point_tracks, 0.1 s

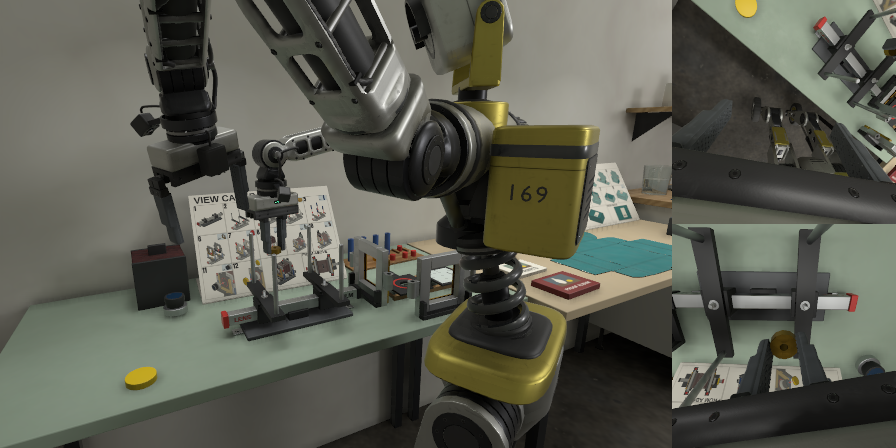R -141 51 888, 1 97 24, -77 16 -62, 27. L -185 -10 574, 4 87 48, 59 -41 69, 110. Base. Camera 450, -1 -97 -24
0: (270.7, 193.5, 0.859)
1: (282.1, 243.3, 0.902)
2: (264.4, 247.4, 0.873)
10: (192.4, 136.4, 0.516)
11: (243.4, 199.7, 0.619)
12: (171.4, 235.0, 0.529)
base: (0.000, 0.000, 0.000)

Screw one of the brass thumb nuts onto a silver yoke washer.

0: (261.8, 216.0, 0.845)
1: (267.7, 266.5, 0.882)
2: (261.1, 269.1, 0.866)
10: (192.5, 136.4, 0.516)
11: (243.5, 199.6, 0.619)
12: (171.5, 235.0, 0.529)
